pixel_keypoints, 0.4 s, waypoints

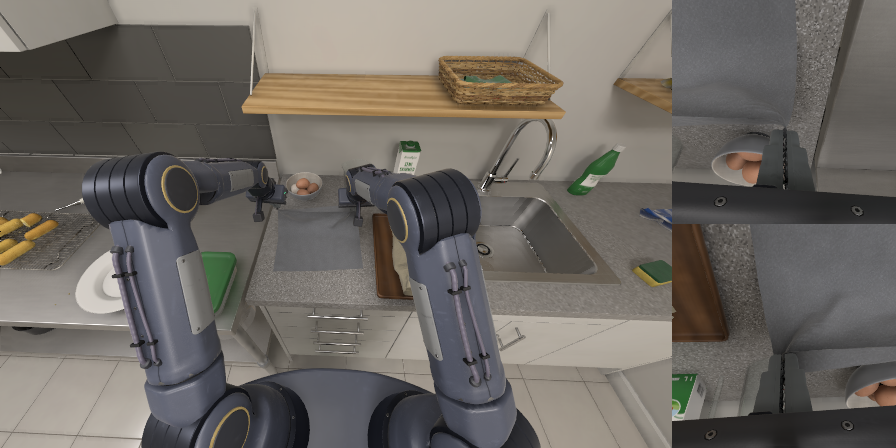R 60 -55 822, -3 24 97, -100 4 -4, 2. L -200 -67 823, 6 25 97, -99 -9 9, 1. Base. Head 3 48. Camera 694, 0 -67 -74

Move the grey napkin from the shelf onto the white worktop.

R524456452523475459513476458 L426454435436474444439474445
